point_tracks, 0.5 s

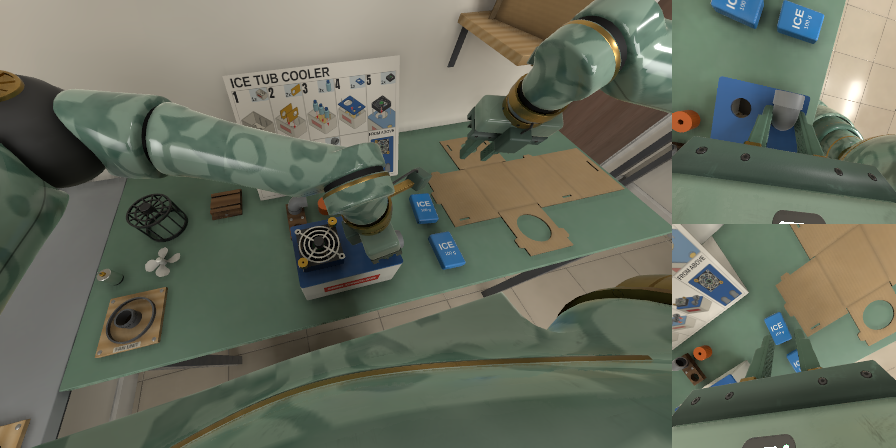R 275 -140 441, 3 21 98, 99 11 -5, 30. L 89 38 429, 33 41 85, 25 83 -50, 31. Base. Camera 518, 0 -52 -85
0: (522.9, 108.8, 0.324)
1: (461.7, 150.6, 0.442)
2: (487.8, 152.9, 0.440)
10: (368.8, 215.0, 0.327)
11: (386.5, 254.7, 0.416)
12: (377.1, 231.4, 0.441)
base: (0.000, 0.000, 0.000)

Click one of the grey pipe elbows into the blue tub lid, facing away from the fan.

0: (522.4, 108.7, 0.325)
1: (461.6, 150.5, 0.443)
2: (487.5, 152.8, 0.441)
10: (368.4, 219.2, 0.336)
11: (382.2, 250.1, 0.433)
12: (378.6, 241.1, 0.443)
